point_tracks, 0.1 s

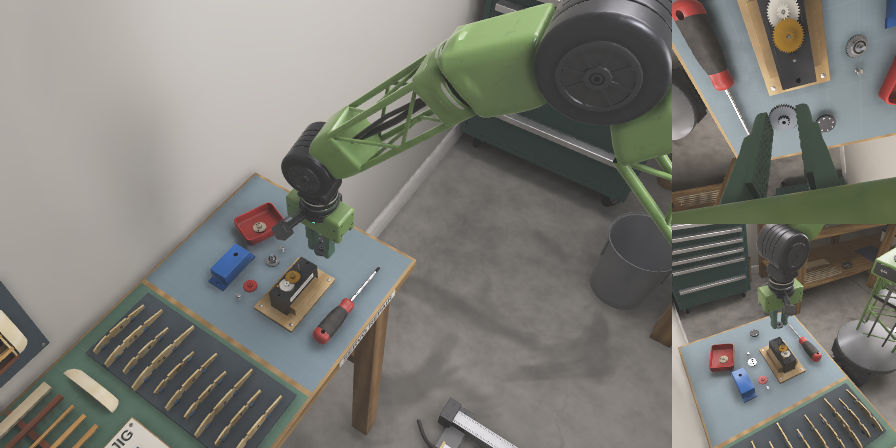R -27 49 1146, 1 61 79, -81 -46 36, 24. Base. Camera 1886, -1 -62 -79
0: (318.9, 208.4, 1.051)
1: (330.3, 255.1, 1.138)
2: (311.0, 243.8, 1.154)
base: (0.000, 0.000, 0.000)

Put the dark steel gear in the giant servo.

0: (301.9, 212.4, 1.036)
1: (309.4, 256.2, 1.127)
2: (300.6, 251.0, 1.134)
